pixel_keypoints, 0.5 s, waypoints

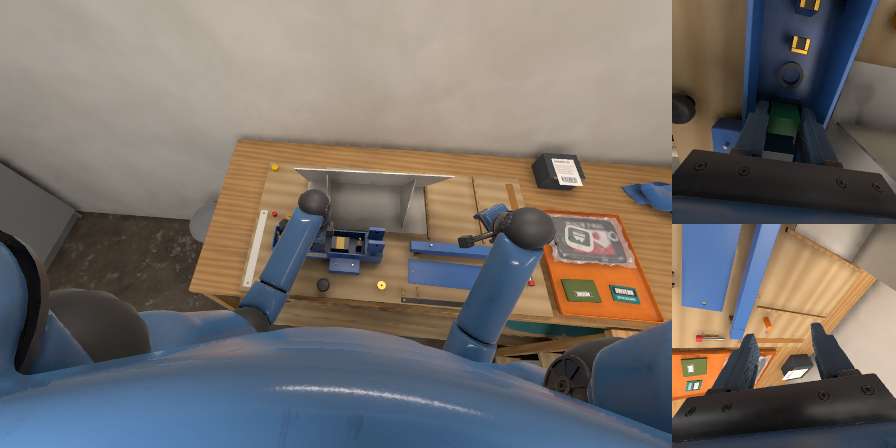R 384 8 715, 21 0 98, -51 -86 11, 61. L -52 56 887, 0 46 89, 8 -88 46, 36. Base. Camera 1671, 0 -46 -89

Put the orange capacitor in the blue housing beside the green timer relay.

R680485521666508518654482518 L478489461481505466480530465 B500500500
